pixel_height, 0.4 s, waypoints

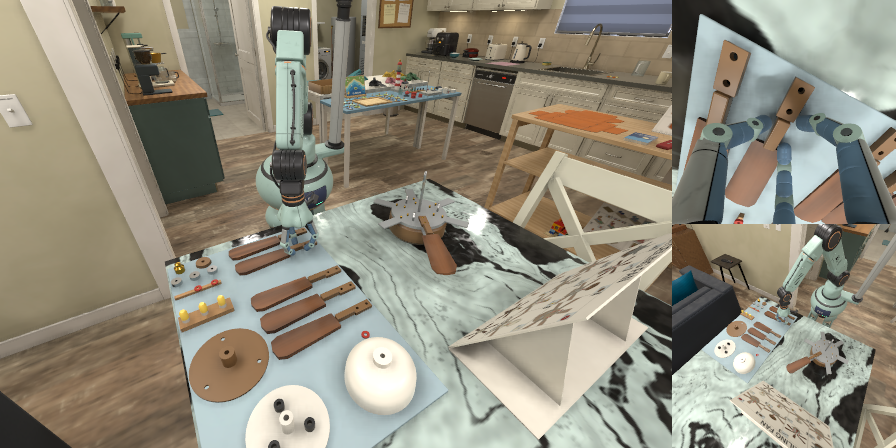R -112 549 680, 0 100 0, 46 -1 -89, 33, tips 0 -25 147, 21 12 146, -21 13 146. Base. Camera 574, 0 57 82, 100 0 0

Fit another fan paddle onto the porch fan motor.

R297246021500500500492t500504500i496498500m503498501 B500500500
